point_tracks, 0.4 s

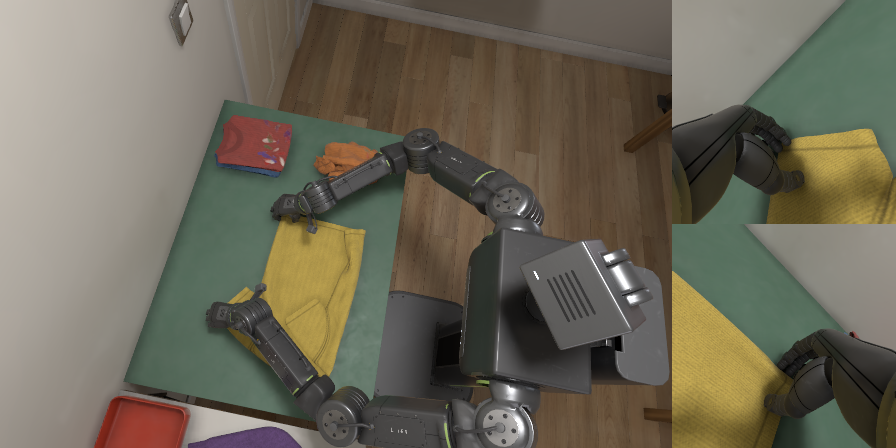R -147 -15 1219, -6 35 93, -98 -20 1, 32, tips 13 17 104, 17 62 105, 3 62 105, -10 62 102, -24 64 92. L -294 244 1110, -7 35 93, 98 21 -1, 33, tips 13 -17 104, 18 -62 105, 3 -62 105, -11 -62 102, -23 -64 92. Base. Camera 1155, 7 -36 -93
0: (283.7, 201.6, 1.107)
1: (294.3, 219.6, 1.219)
2: (277.3, 216.1, 1.219)
3: (0.013, 0.017, 0.104)
4: (0.017, 0.062, 0.105)
5: (0.003, 0.062, 0.105)
6: (-0.010, 0.062, 0.102)
7: (-0.024, 0.064, 0.092)
10: (217.8, 305.5, 0.998)
11: (236.2, 314.8, 1.109)
12: (217.2, 310.8, 1.110)
13: (0.013, -0.017, 0.104)
14: (0.018, -0.062, 0.105)
15: (0.003, -0.062, 0.105)
16: (-0.011, -0.062, 0.102)
17: (-0.023, -0.064, 0.092)
base: (0.000, 0.000, 0.000)

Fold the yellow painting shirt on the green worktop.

0: (283.6, 202.0, 1.109)
1: (293.4, 219.7, 1.221)
2: (278.2, 216.6, 1.222)
3: (0.012, 0.021, 0.104)
4: (0.017, 0.058, 0.105)
5: (0.003, 0.058, 0.105)
6: (-0.010, 0.057, 0.102)
7: (-0.023, 0.059, 0.092)
10: (218.0, 305.6, 1.001)
11: (235.3, 314.7, 1.112)
12: (218.4, 311.1, 1.113)
13: (0.013, -0.021, 0.104)
14: (0.018, -0.058, 0.105)
15: (0.003, -0.059, 0.105)
16: (-0.011, -0.058, 0.102)
17: (-0.023, -0.061, 0.092)
